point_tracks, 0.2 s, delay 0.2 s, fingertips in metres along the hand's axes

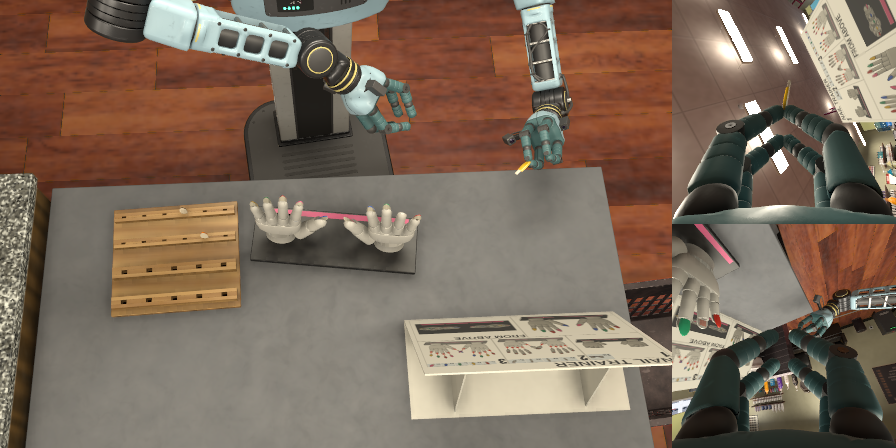R 116 -191 1323, 69 39 60, 40 -91 14, 10, tips 19 -13 131, 19 13 131, -19 12 131, -19 -13 131. L 392 -130 1413, -32 58 -75, 48 78 40, 0, tips 19 6 130, 19 -7 131, -19 -6 130, -19 5 130. Base. Camera 1445, 0 -36 -93
0: (354.0, 83.3, 1.251)
1: (396.0, 124.5, 1.321)
2: (402.3, 109.8, 1.325)
3 thumb: (0.019, -0.013, 0.131)
4 index: (0.019, 0.013, 0.131)
5 middle: (-0.019, 0.012, 0.131)
6 ring: (-0.019, -0.013, 0.131)
10: (544.6, 125.7, 1.503)
11: (540.1, 160.0, 1.417)
12: (536.2, 151.5, 1.409)
13 thumb: (0.019, 0.006, 0.130)
14 index: (0.019, -0.007, 0.131)
15 middle: (-0.019, -0.006, 0.130)
16 ring: (-0.019, 0.005, 0.130)
base: (0.000, 0.000, 0.000)

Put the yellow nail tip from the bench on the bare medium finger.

0: (353.8, 83.5, 1.251)
1: (395.9, 124.5, 1.321)
2: (402.2, 109.9, 1.325)
3 thumb: (0.019, -0.012, 0.131)
6 ring: (-0.019, -0.012, 0.131)
10: (545.1, 135.3, 1.418)
11: (512.7, 166.7, 1.354)
12: (507.7, 157.2, 1.352)
13 thumb: (0.019, -0.003, 0.126)
14 index: (0.019, 0.009, 0.123)
15 middle: (-0.019, 0.008, 0.123)
16 ring: (-0.019, -0.009, 0.123)
